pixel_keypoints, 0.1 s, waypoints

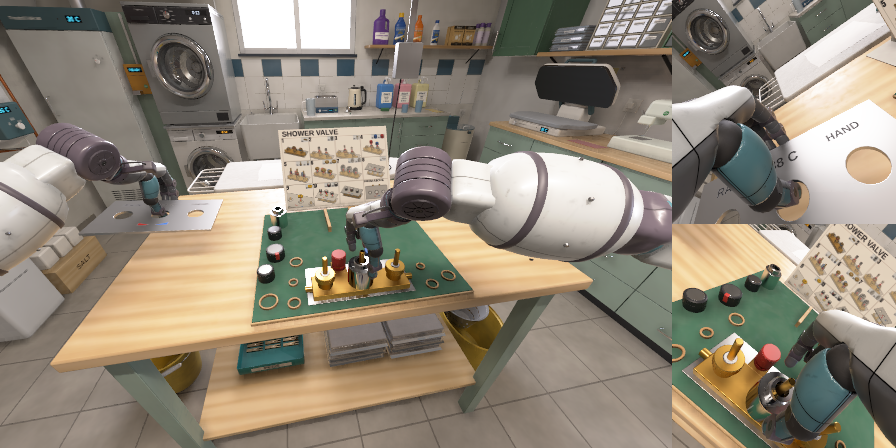R 59 74 567, -1 84 55, -38 -51 77, 49, tips 21 10 153, 22 106 155, 9 53 94. L -473 -52 697, -3 72 69, 17 68 -71, 50, tips 21 -23 153, 30 -93 155, 6 -93 155. Base. Head -10 33. Camera 479, 0 -84 -55

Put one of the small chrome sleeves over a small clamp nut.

R524449474529537471513509483t500499500i500500500m500500500 L310413499328480505334461491t501486498i500509499m500503499 B500500500 E500501
